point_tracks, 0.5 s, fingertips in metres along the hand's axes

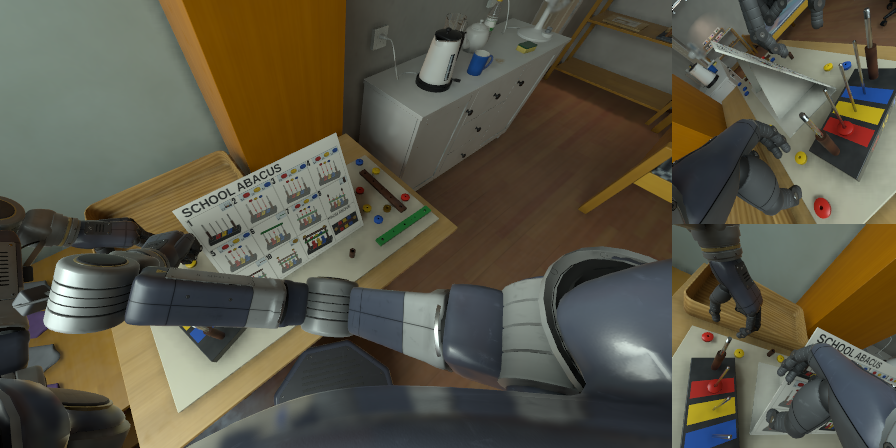R -307 92 495, -2 53 85, -28 -82 51, 46, tips 15 17 124, 24 77 126, 6 77 125, -10 40 64, -22 40 58. L -471 80 604, 0 54 84, -92 34 -22, 46, tips 15 -16 124, 24 -77 125, 6 -77 125, -10 -40 66, -22 -39 60. Base. Head -11 57. Camera 689, 0 -54 -84
0: (143.8, 240.8, 0.394)
1: (181.4, 284.3, 0.479)
2: (182.7, 254.5, 0.512)
3 thumb: (0.015, 0.017, 0.124)
4 index: (0.024, 0.077, 0.126)
5 middle: (0.006, 0.077, 0.125)
6 ring: (-0.010, 0.040, 0.064)
7 little: (-0.022, 0.040, 0.058)
10: (104.4, 230.3, 0.503)
11: (128.2, 260.6, 0.597)
12: (157.4, 250.8, 0.611)
13 thumb: (0.015, -0.016, 0.124)
14 index: (0.024, -0.077, 0.125)
15 middle: (0.006, -0.077, 0.125)
16 ring: (-0.010, -0.040, 0.066)
17 little: (-0.022, -0.039, 0.060)
base: (0.000, 0.000, 0.000)
head: (-0.199, 1.001)

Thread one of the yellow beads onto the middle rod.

0: (223.2, 228.6, 0.395)
1: (248.4, 274.2, 0.480)
2: (243.0, 246.1, 0.513)
6 ring: (-0.010, 0.040, 0.066)
7 little: (-0.021, 0.039, 0.060)
10: (158.7, 236.6, 0.592)
11: (171.7, 261.4, 0.687)
12: (196.4, 253.9, 0.700)
13 thumb: (0.015, -0.017, 0.124)
16 ring: (-0.010, -0.039, 0.066)
17 little: (-0.021, -0.038, 0.060)
head: (-0.202, 1.001)
